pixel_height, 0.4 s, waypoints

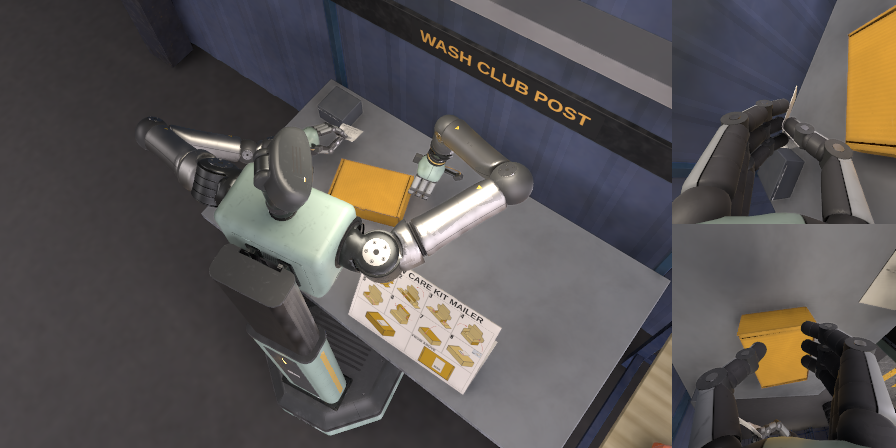R 76 1687 949, -29 96 -4, -31 -14 -94, 40, tips 0 -30 145, 23 28 146, 0 28 146, -23 27 146. L -173 1657 1131, 86 35 38, -7 81 -58, 0, tips 0 8 143, 23 -3 145, 0 -5 146, -23 0 145. Base. Camera 1864, -10 89 44, 99 11 0

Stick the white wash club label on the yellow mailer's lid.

R420184178500500500501t500500500i500500500m500501500r500500500 L351160205499498497500t500496498i500501500m500507497r500502499 B500500500
